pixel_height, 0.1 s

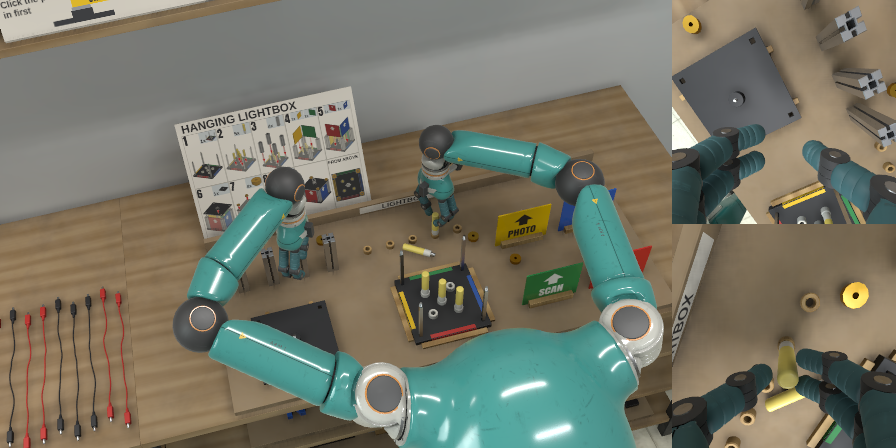R 114 1457 1204, 0 100 0, 68 0 -73, 17, tips 0 -18 145, 12 17 147, -12 16 147. L -181 1342 999, 0 100 0, 29 0 96, 28, tips 0 23 145, 12 -22 147, -12 -22 147. Base. Camera 1549, -6 77 63, 100 8 0

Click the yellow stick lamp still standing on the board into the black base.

R434214090500500500491t500505500i500495500m500494500 L298261207500500500501t500500500i500500501m500500501 B500500500
